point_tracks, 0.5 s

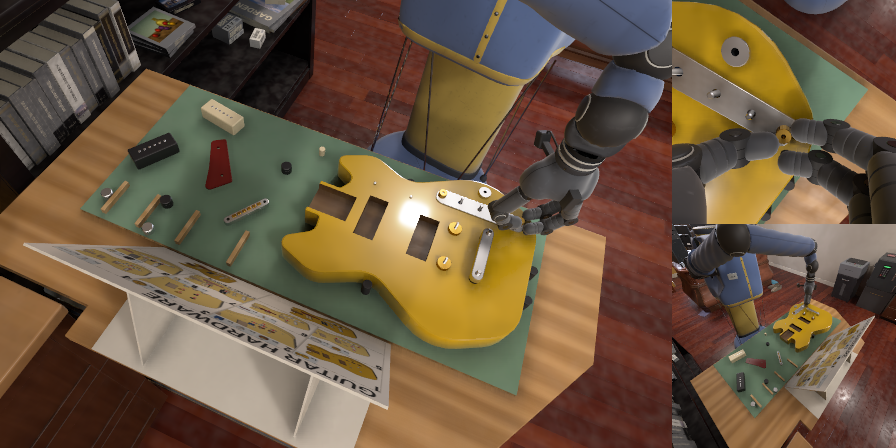R 326 2 795, -8 52 85, 99 -4 12, 4, tips 0 -16 159, 15 15 160, -15 6 157. Base. Camera 716, 8 -52 -85
0: (553.8, 183.3, 0.694)
1: (513.8, 224.3, 0.794)
2: (526.7, 223.7, 0.797)
3: (0.000, -0.016, 0.159)
4: (0.015, 0.015, 0.160)
5: (-0.015, 0.006, 0.157)
base: (0.000, 0.000, 0.000)

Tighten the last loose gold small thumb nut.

0: (557.0, 180.9, 0.696)
1: (519.9, 229.0, 0.789)
2: (526.4, 215.1, 0.806)
3: (0.000, -0.020, 0.158)
4: (0.015, 0.018, 0.160)
5: (-0.015, 0.017, 0.160)
